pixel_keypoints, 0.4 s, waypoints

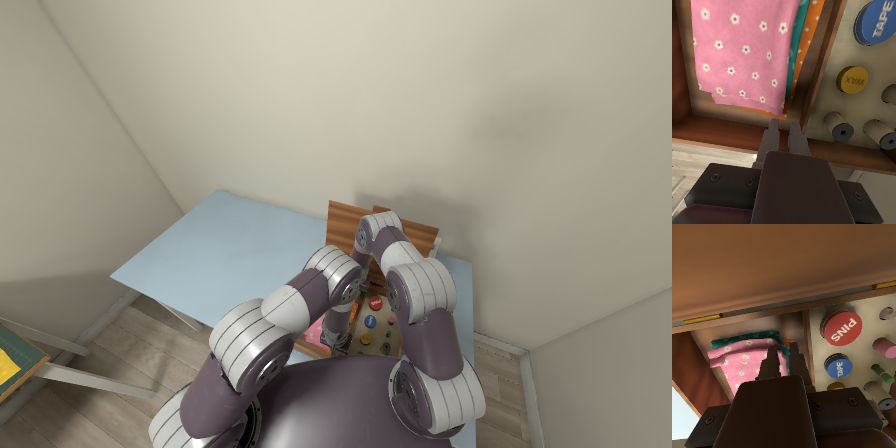R 79 283 922, 0 69 72, 93 26 -25, 17. L 2 430 780, 0 68 73, 93 26 -25, 17. Base. Camera 939, 0 -69 -73

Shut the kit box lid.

R519568445511591452523596448 L485645464494668466482660470 B500500500
